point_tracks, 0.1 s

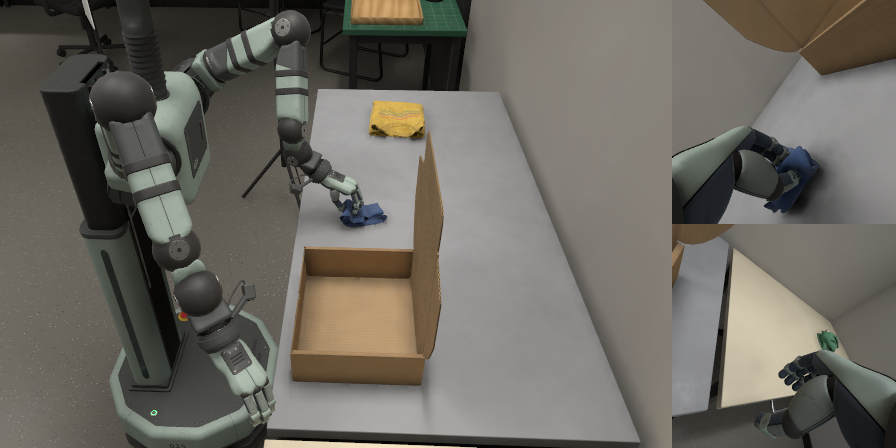R -130 278 904, 0 78 63, 66 47 -58, 50, tips 13 8 104, 17 70 105, 3 71 105, -11 71 102. L 34 -32 1458, 21 79 58, -95 4 30, 7, tips 13 -32 103, 18 -50 104, 3 -51 105, -10 -48 102. Base. Camera 1702, 0 -78 -63
0: (245.4, 350.2, 0.828)
1: (240.6, 384.3, 0.924)
2: (266.0, 412.9, 0.883)
3: (0.013, 0.008, 0.104)
4: (0.017, 0.070, 0.105)
5: (0.003, 0.071, 0.105)
6: (-0.011, 0.071, 0.102)
10: (338.4, 171.0, 1.389)
11: (343.2, 210.7, 1.462)
12: (353.2, 210.2, 1.454)
13: (0.013, -0.032, 0.103)
14: (0.018, -0.050, 0.104)
15: (0.003, -0.051, 0.105)
16: (-0.010, -0.048, 0.102)
base: (0.000, 0.000, 0.000)

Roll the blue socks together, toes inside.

0: (245.5, 350.0, 0.828)
1: (240.7, 384.2, 0.924)
2: (266.1, 412.8, 0.883)
3: (0.013, 0.009, 0.104)
4: (0.018, 0.069, 0.106)
5: (0.003, 0.070, 0.105)
6: (-0.011, 0.072, 0.102)
10: (344.1, 169.3, 1.381)
11: (344.5, 208.8, 1.457)
12: (352.2, 209.1, 1.452)
13: (0.013, -0.038, 0.101)
14: (0.018, -0.045, 0.103)
15: (0.003, -0.048, 0.104)
16: (-0.010, -0.046, 0.102)
